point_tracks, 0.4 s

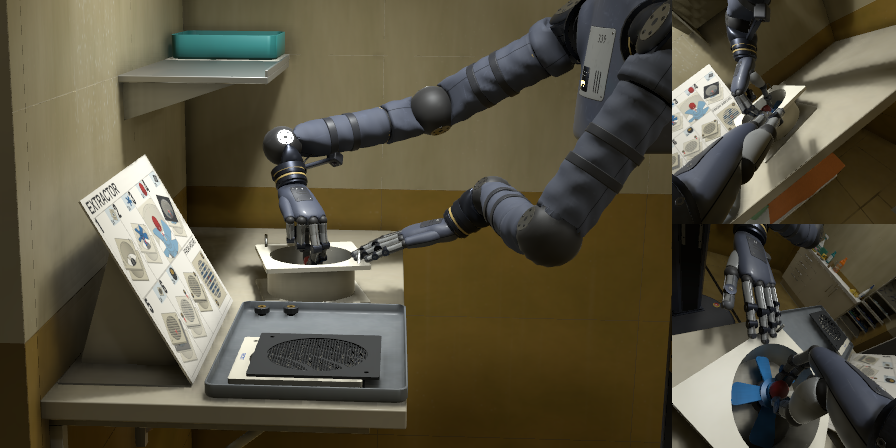R -46 64 2048, -1 98 21, 41 20 -89, 20, tips 15 30 124, 24 65 125, 6 65 124, -10 40 63, -21 39 57. L 134 98 2027, -21 91 35, 95 28 -16, 30, tips 56 -104 74, 26 -143 97, 4 -154 102, -18 -145 97, -40 -123 85. Camera 563, 1 -98 -21
0: (310.1, 193.2, 2.023)
1: (305.4, 255.3, 2.066)
2: (314.0, 260.2, 2.030)
3: (0.015, 0.030, 0.124)
4: (0.024, 0.065, 0.125)
5: (0.006, 0.065, 0.124)
6: (-0.010, 0.040, 0.063)
7: (-0.021, 0.039, 0.057)
10: (424.8, 216.4, 1.985)
11: (422.2, 281.0, 2.023)
12: (395.8, 273.1, 2.031)
13: (0.056, -0.104, 0.074)
14: (0.026, -0.143, 0.097)
15: (0.004, -0.154, 0.102)
16: (-0.018, -0.145, 0.097)
17: (-0.040, -0.123, 0.085)

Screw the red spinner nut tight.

0: (309.6, 193.9, 2.023)
1: (310.7, 256.7, 2.061)
2: (308.1, 260.0, 2.037)
3: (0.017, 0.041, 0.121)
4: (0.023, 0.057, 0.123)
5: (0.006, 0.060, 0.123)
6: (-0.010, 0.040, 0.059)
7: (-0.020, 0.039, 0.054)
10: (422.2, 221.2, 1.986)
11: (419.5, 284.9, 2.024)
12: (400.8, 280.4, 2.030)
14: (0.027, -0.143, 0.097)
15: (0.003, -0.140, 0.114)
16: (-0.018, -0.140, 0.103)
